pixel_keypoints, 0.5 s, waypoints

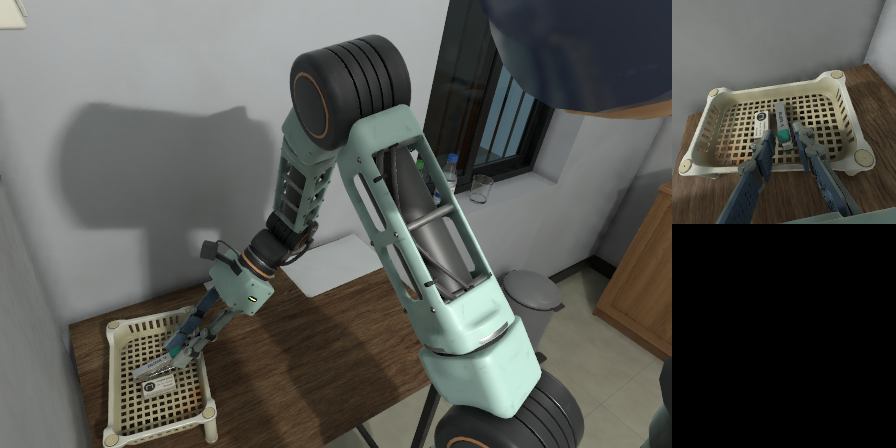R -262 209 746, -67 74 2, -53 -50 68, 29. Camera 678, 8 -83 -56

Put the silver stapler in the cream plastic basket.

R394595492350688492342659493
